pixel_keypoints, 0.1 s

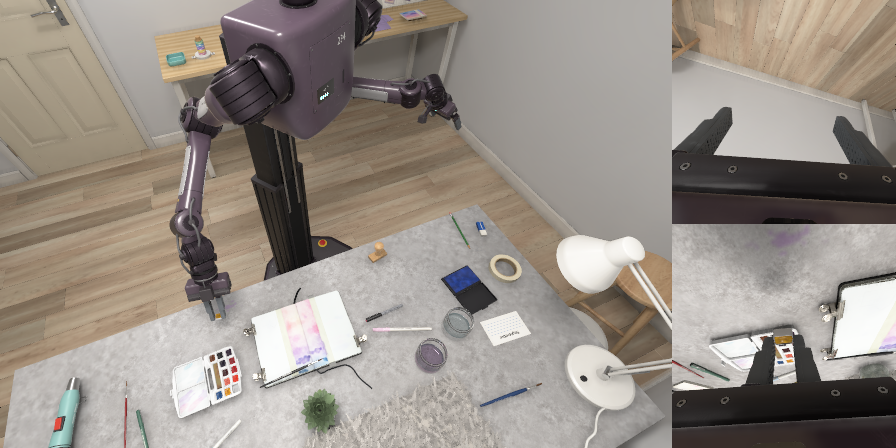R -339 260 986, 12 91 39, 98 -18 12, 19. L 419 -399 1311, 48 25 84, -61 -60 52, 110. Base. Camera 1776, -1 -61 -79

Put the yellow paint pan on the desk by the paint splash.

R375582506377636507388634503 L601317500595332500622354500
